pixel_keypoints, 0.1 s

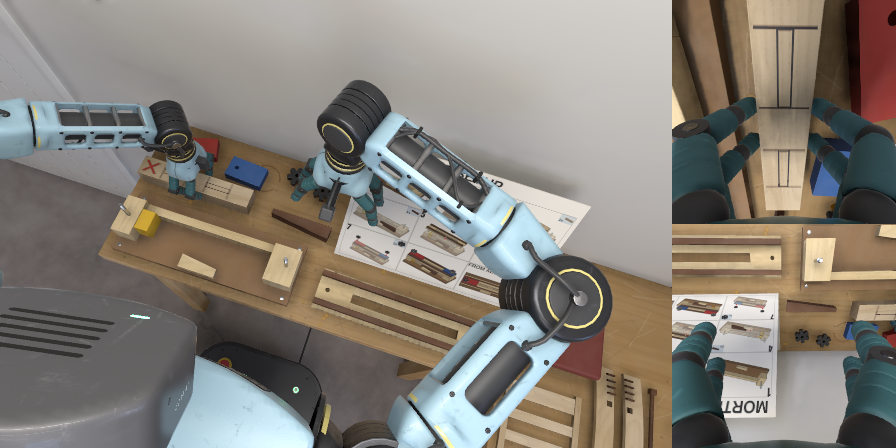R 3 -43 721, -8 36 93, -95 -31 4, 112, tips 19 -66 131, 19 66 131, -19 66 131, -19 -66 131. L -315 -96 992, -8 36 93, 30 -88 36, 42, tips 19 29 131, 19 -29 131, -19 -29 131, -19 29 131. Base. Camera 1757, 8 -36 -93

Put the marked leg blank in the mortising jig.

R509406500539478500463441500 L347394498364422494355446501t500474491i500539483m500539483r500461483 B500500500
